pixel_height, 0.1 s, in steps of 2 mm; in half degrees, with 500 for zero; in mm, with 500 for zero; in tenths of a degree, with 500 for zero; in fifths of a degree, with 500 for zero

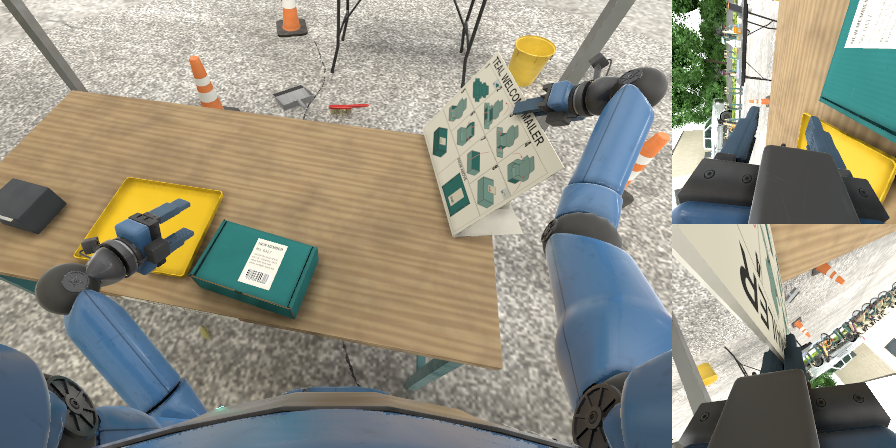R 443 511 650, -41 67 62, -87 -49 -4, 7. L -311 555 366, 38 42 82, -13 91 -40, 60. Base. Head 0 57. Camera 1562, 0 84 54, 100 0 0

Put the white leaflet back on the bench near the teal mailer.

R521108525500500500493 L182219503 B500500500
